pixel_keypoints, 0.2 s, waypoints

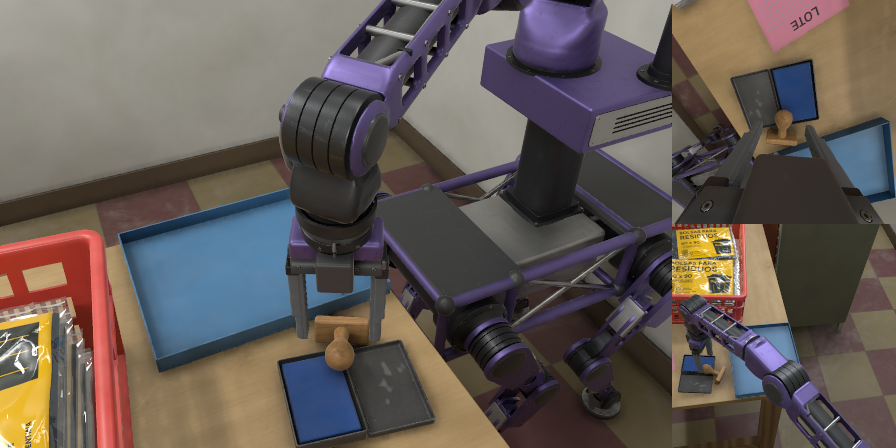R 3 105 649, 2 73 68, -100 -3 5, 62. Camera 564, -1 -78 -62

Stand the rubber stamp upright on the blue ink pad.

R501555525542676522464672522
